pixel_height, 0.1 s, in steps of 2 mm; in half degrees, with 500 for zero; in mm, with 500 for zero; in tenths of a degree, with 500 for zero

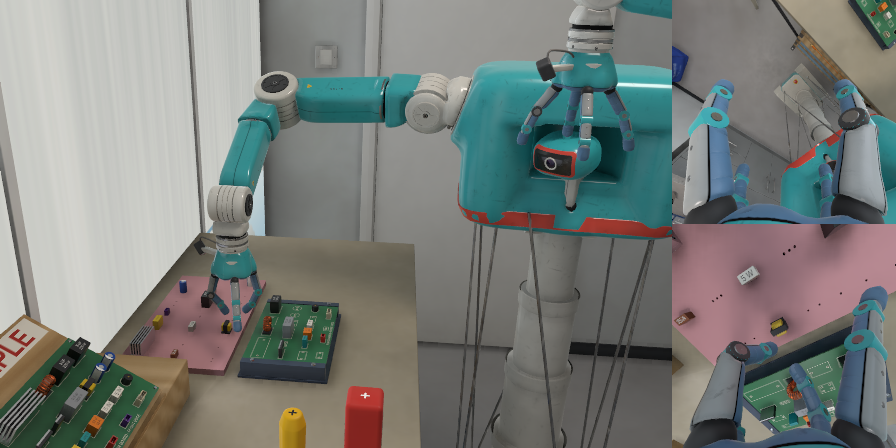R -186 594 1099, 1 100 0, 98 0 18, 23, tips 0 -19 123, 93 0 112, 0 18 122, -93 0 111. L 349 209 905, 0 100 0, -98 0 19, 126, tips 0 73 123, 73 0 123, 0 -73 123, -73 0 123. Base. Camera 1512, 1 35 94, 100 -2 0

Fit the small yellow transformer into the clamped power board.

R226311453501526501502t500500500i504500497m500501501r496500496 L574140652500500500500 B500500500
